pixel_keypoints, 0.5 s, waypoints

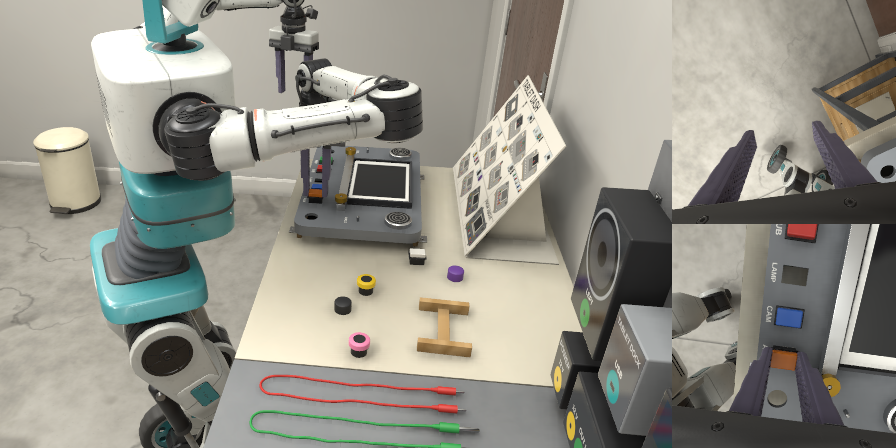R -45 -76 1355, -2 85 53, 99 8 -9, 30. L -116 -375 1717, -2 86 52, 90 24 -36, 70. Base. Camera 720, 2 -85 -52

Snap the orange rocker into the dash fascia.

R480376504470449502488452503 L457236500472303500444296500 B500500500
